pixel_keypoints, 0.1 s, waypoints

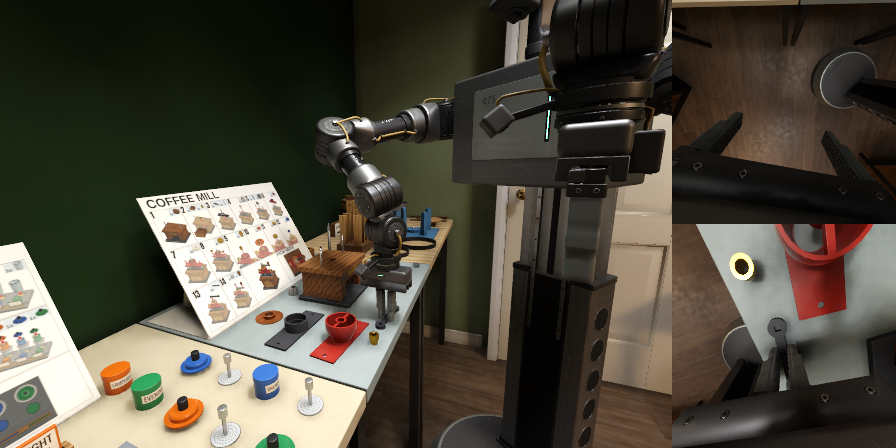R 121 217 735, 4 98 19, -85 -7 52, 12. L 248 27 309, 4 98 19, 64 -18 75, 110. Base. Camera 1227, -4 -98 -19

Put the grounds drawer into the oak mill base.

R548562501557636496541630504 L757354499744518501740566499 B500500500
